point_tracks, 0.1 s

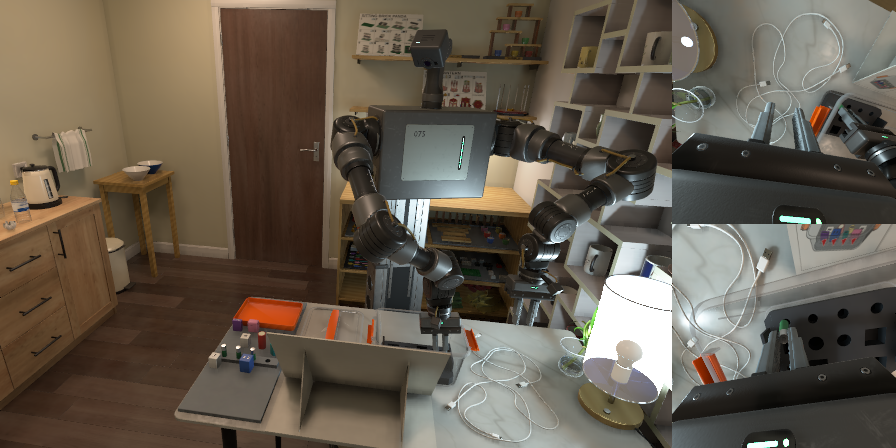R 304 378 1154, 7 98 16, -99 5 14, 13. L 502 259 1068, -7 96 27, -100 -8 3, 26. Base. Camera 838, 3 -93 -36
0: (438.5, 314.0, 1.135)
1: (445.4, 353.1, 1.152)
2: (433.8, 353.1, 1.157)
10: (530.7, 278.1, 1.035)
11: (513.1, 318.5, 1.068)
12: (530.4, 319.9, 1.067)
base: (0.000, 0.000, 0.000)

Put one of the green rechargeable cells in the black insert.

0: (438.2, 315.9, 1.137)
1: (442.9, 354.9, 1.155)
2: (435.8, 354.9, 1.158)
10: (530.6, 278.0, 1.035)
11: (513.0, 318.4, 1.068)
12: (530.3, 319.9, 1.067)
